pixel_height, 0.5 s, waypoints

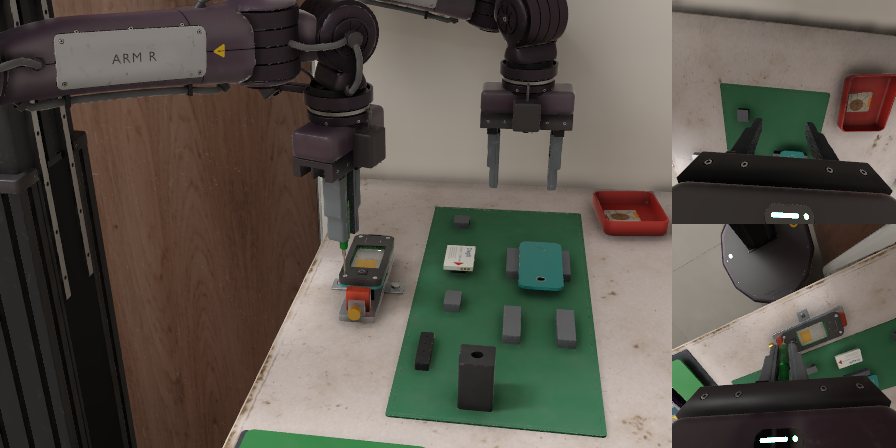R -7 396 840, 0 100 0, 51 0 86, 13. L 224 431 1039, 0 100 0, 98 0 -20, 62. Base. Camera 496, -2 42 91, 100 4 0

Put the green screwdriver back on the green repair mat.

R342224101500364500487 L522177065501501500500 B500500500
